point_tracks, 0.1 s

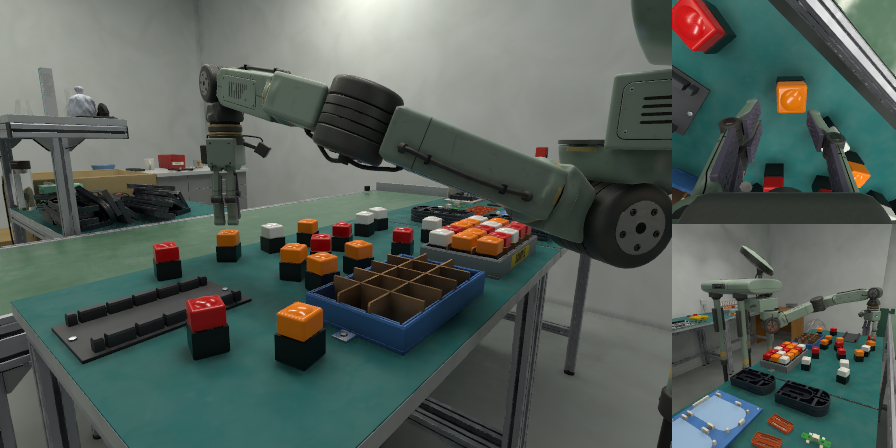R -212 -22 770, 1 98 21, 2 -21 98, 52. Base. Camera 241, 0 -98 -21
0: (226.0, 151.7, 0.745)
1: (224.6, 215.7, 0.735)
2: (234.9, 209.1, 0.805)
base: (0.000, 0.000, 0.000)

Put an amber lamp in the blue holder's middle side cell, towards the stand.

0: (222.8, 157.7, 0.756)
1: (221.3, 220.8, 0.746)
2: (230.9, 213.8, 0.816)
